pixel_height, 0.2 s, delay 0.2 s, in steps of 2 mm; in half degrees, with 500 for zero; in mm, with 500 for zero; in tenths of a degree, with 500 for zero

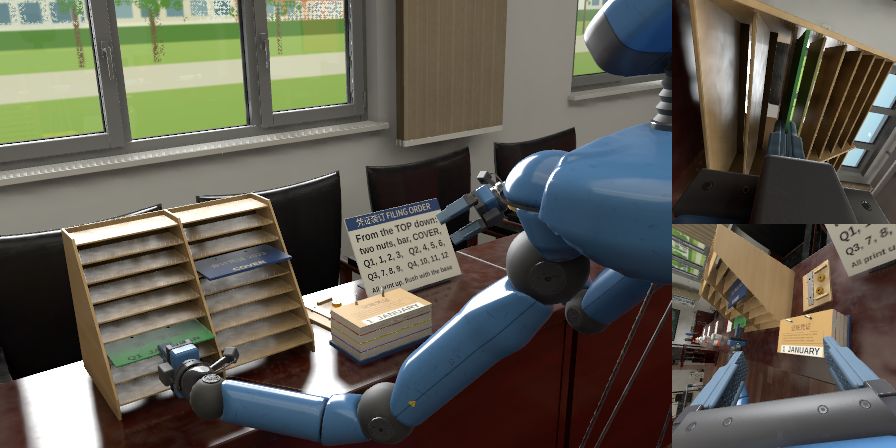R 250 478 1472, -86 51 0, 42 69 59, 94. L -370 638 1218, -56 0 83, 0 -100 0, 2. Base. Camera 1509, -1 30 95, 100 3 0

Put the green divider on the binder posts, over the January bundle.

R449227516 L173357437500500500498 B500500500
